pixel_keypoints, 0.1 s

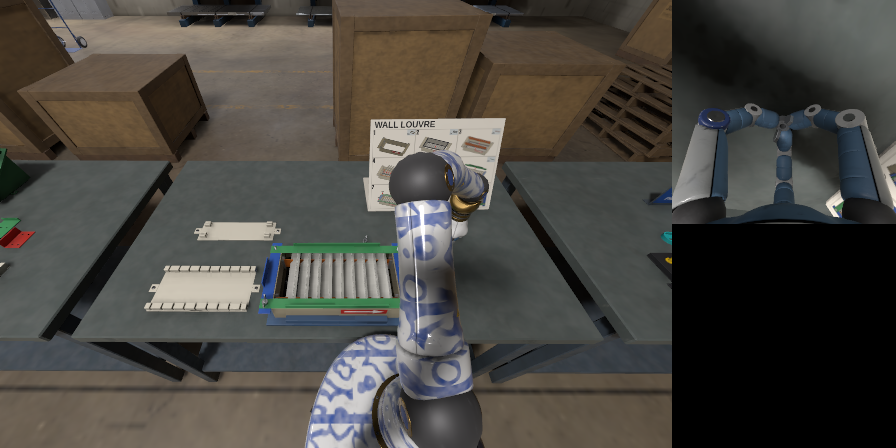R 345 71 835, 0 66 75, 23 -73 64, 10, tips 0 -15 132, 11 7 132, -10 6 131. Base. Head 0 49. Camera 1545, 0 -66 -75

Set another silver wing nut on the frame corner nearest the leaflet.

R611487452598529461599523453t500505497i495496496m505496496 B500500500
